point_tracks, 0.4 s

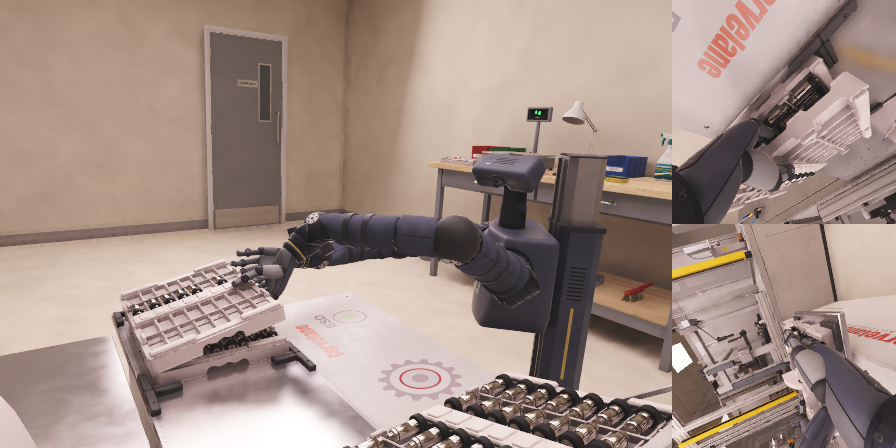R -195 51 1148, -27 -46 -84, -81 58 -6, 28, tips 56 104 74, 27 140 101, 4 153 102, -18 145 97, -40 123 85. L -205 135 978, -90 11 -42, -1 -97 -23, 15, tips 15 -37 124, 22 -67 125, 4 -67 125, -12 -66 121, -28 -68 109. Camera 1158, 4 -98 -21
0: (274.3, 262.8, 1.250)
1: (263.9, 238.1, 1.150)
2: (247.8, 249.5, 1.147)
3: (0.056, 0.104, 0.074)
4: (0.027, 0.140, 0.101)
5: (0.004, 0.153, 0.102)
6: (-0.018, 0.145, 0.097)
7: (-0.040, 0.123, 0.085)
10: (291.0, 278.2, 1.028)
11: (236.8, 279.6, 0.974)
12: (237.8, 295.2, 0.982)
13: (0.015, -0.037, 0.124)
14: (0.022, -0.067, 0.125)
15: (0.004, -0.067, 0.125)
16: (-0.012, -0.066, 0.121)
17: (-0.028, -0.068, 0.109)

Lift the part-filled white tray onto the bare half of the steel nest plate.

0: (274.7, 260.0, 1.249)
1: (264.4, 235.0, 1.149)
2: (248.2, 246.4, 1.147)
3: (0.055, 0.104, 0.074)
4: (0.027, 0.143, 0.097)
6: (-0.017, 0.145, 0.097)
10: (290.1, 277.3, 1.028)
11: (235.6, 277.9, 0.973)
12: (237.1, 296.4, 0.983)
13: (0.015, -0.033, 0.124)
14: (0.022, -0.071, 0.126)
15: (0.004, -0.071, 0.126)
16: (-0.013, -0.071, 0.122)
17: (-0.028, -0.073, 0.109)
